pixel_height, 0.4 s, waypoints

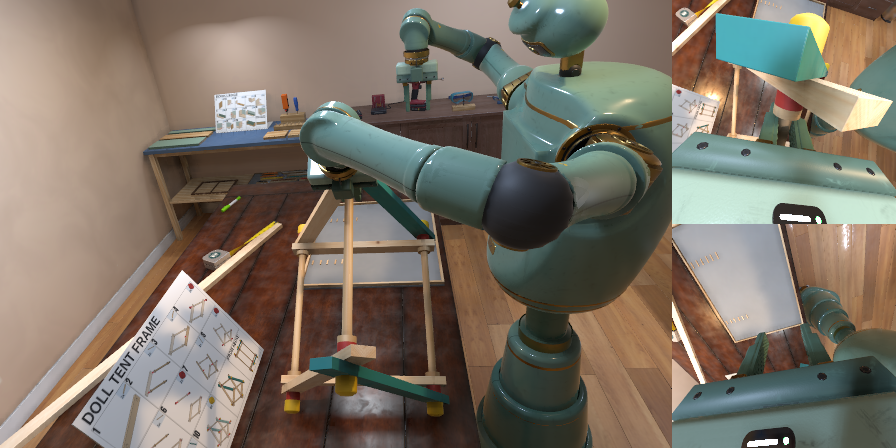R 196 342 1280, 0 100 0, 98 0 -18, 46. L -15 352 754, 7 77 64, 99 0 -11, 15. Base. Camera 825, -6 48 88, 99 12 0

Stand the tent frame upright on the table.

R417105483 L357196409447500506486 B500500500
